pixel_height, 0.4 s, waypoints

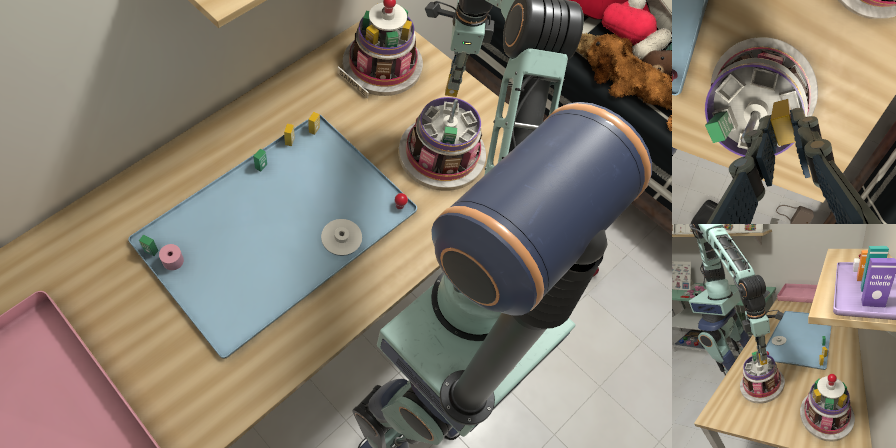R 293 1138 1024, 0 100 -1, 16 1 99, 18. Base. Camera 1374, 2 87 49, 100 -2 0

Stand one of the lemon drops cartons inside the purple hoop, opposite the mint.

R455088191501500499499
